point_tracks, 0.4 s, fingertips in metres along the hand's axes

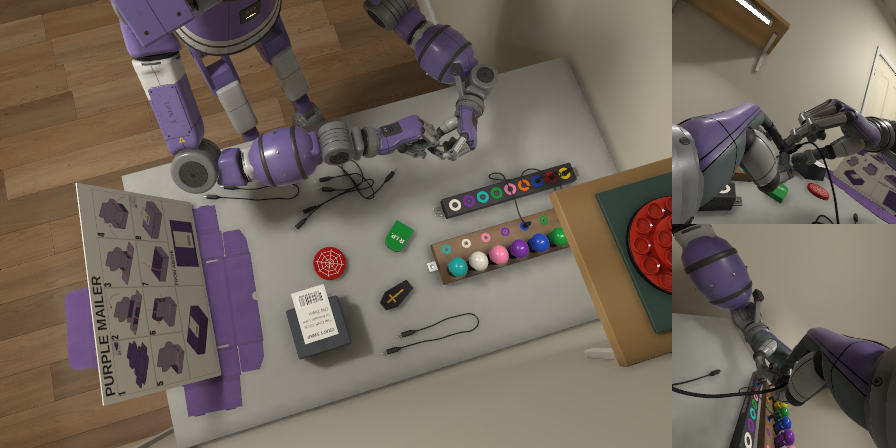R 204 -170 1093, 70 35 62, 68 -60 -43, 12, tips 15 28 125, 15 66 125, 6 44 74, -10 40 66. L 215 -156 1105, -78 61 15, -34 -61 71, 0, tips 18 -36 107, 19 -56 108, 7 -45 63, -10 -43 56. Base. Camera 1181, 1 -23 -97
0: (393.0, 120.7, 1.019)
1: (421.7, 151.2, 1.100)
2: (432.6, 141.6, 1.086)
3 thumb: (0.015, 0.028, 0.125)
4 index: (0.015, 0.066, 0.125)
5 middle: (0.006, 0.044, 0.074)
6 ring: (-0.010, 0.040, 0.066)
10: (474.9, 119.2, 1.087)
11: (428.8, 151.2, 1.112)
12: (433.1, 155.7, 1.098)
13 thumb: (0.018, -0.036, 0.107)
14 index: (0.019, -0.056, 0.108)
15 middle: (0.007, -0.045, 0.063)
16 ring: (-0.010, -0.043, 0.056)
base: (0.000, 0.000, 0.000)

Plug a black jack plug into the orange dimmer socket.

0: (393.0, 120.7, 1.019)
1: (423.7, 149.5, 1.097)
2: (430.5, 143.5, 1.089)
3 thumb: (0.015, 0.037, 0.125)
4 index: (0.015, 0.058, 0.125)
5 middle: (0.006, 0.043, 0.074)
6 ring: (-0.010, 0.040, 0.067)
10: (475.0, 119.1, 1.087)
11: (428.8, 151.0, 1.112)
12: (433.2, 155.6, 1.098)
13 thumb: (0.019, -0.045, 0.103)
14 index: (0.021, -0.046, 0.101)
